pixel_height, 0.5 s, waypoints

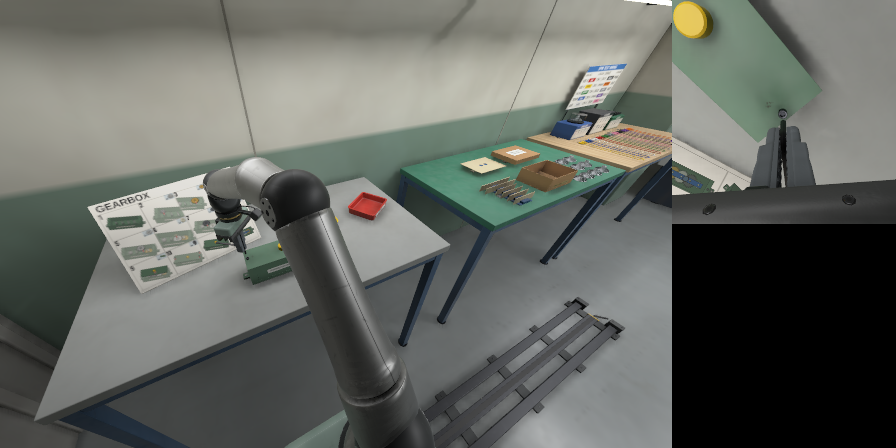R -299 519 538, 0 100 0, -17 0 -99, 4. Base. Camera 651, 0 62 78, 100 0 0

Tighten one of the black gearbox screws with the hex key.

R241248125500500500496
